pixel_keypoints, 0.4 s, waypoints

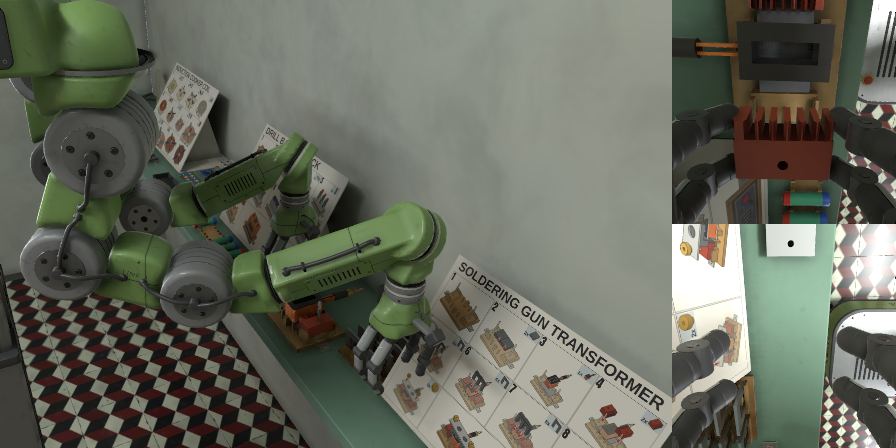R 92 235 935, -6 88 47, -84 21 -50, 67, tips 19 -41 147, 18 41 147, -18 41 147, -18 -41 147. L -92 90 1249, -5 88 48, -85 21 -48, 53, tips 18 34 146, 18 -35 146, -18 -35 146, -18 34 146. Base. Camera 787, 6 -88 -47

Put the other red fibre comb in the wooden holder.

R564626500578703501533731499i500500500m500500500r500500500 L457492502444570506468560500t500469490i500547480m500545481r500455481
